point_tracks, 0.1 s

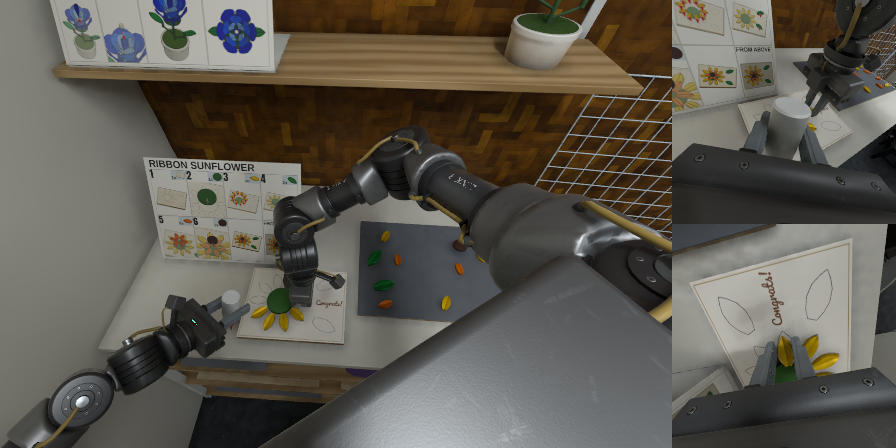R -76 191 779, 0 62 78, -6 78 -62, 22. L -222 179 677, 56 -29 77, 78 48 -39, 36. Base. Head -29 51. Camera 775, 0 -62 -78
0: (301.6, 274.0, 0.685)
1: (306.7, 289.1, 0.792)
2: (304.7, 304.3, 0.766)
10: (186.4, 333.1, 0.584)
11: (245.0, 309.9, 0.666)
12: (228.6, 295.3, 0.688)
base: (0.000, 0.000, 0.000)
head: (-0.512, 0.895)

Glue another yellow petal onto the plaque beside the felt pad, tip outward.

0: (301.8, 275.2, 0.690)
1: (306.6, 291.7, 0.794)
2: (305.1, 303.6, 0.774)
10: (186.3, 333.2, 0.584)
11: (243.5, 308.7, 0.668)
12: (229.8, 296.5, 0.686)
head: (-0.509, 0.895)
